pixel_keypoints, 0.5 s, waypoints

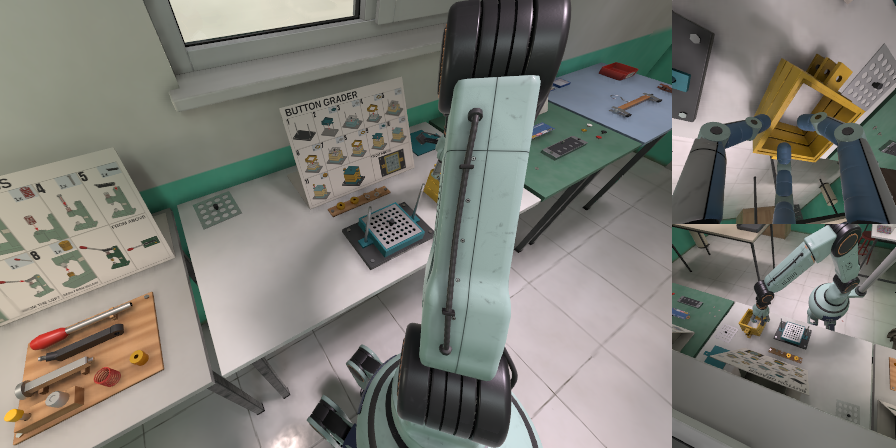R 334 -143 796, 24 52 82, 85 -52 8, 35, tips 0 -26 146, 22 13 146, -22 13 147. Base. Camera 631, 0 -64 -77

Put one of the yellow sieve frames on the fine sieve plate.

R613395536603444533614433531t500507501i494497500m506496500
